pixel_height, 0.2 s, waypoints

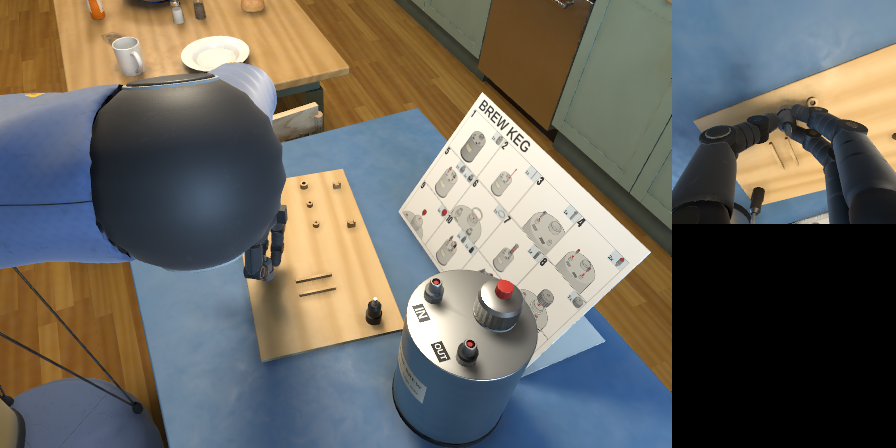R -127 781 626, 0 100 0, 17 0 99, 11, tips 0 -17 176, 15 18 178, -15 16 177. Base. Camera 845, 0 73 68, 100 0 0

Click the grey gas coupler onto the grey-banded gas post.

R269253101501499500489t500528486i500477490m500478490 B500500500
